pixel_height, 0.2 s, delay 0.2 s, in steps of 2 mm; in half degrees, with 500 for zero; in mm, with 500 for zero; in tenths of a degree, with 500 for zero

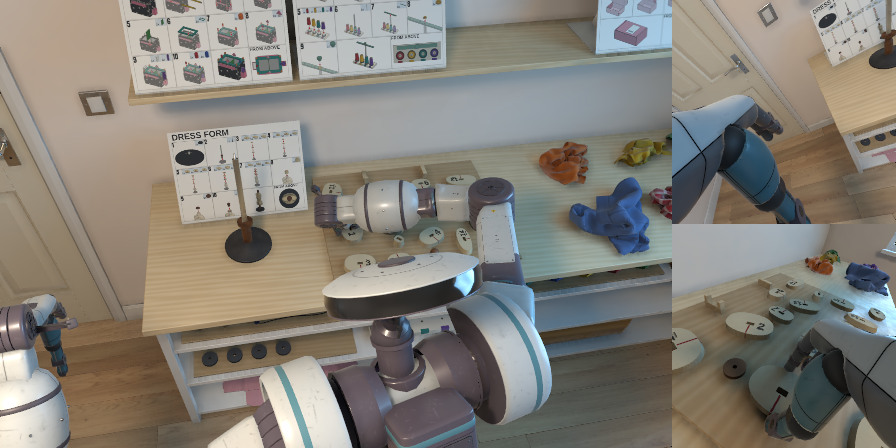R 66 1320 1223, -10 95 29, 92 -2 38, 44, tips 21 13 153, 22 101 155, 9 55 79. L -582 1045 634, 0 100 0, 38 0 -92, 119, tips 22 14 152, 30 -130 154, 6 -130 154. Base. Camera 2150, 1 73 68, 100 -1 0

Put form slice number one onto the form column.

R351226416500454500486t501515499i501485499m500502499 L058339553 B500500500
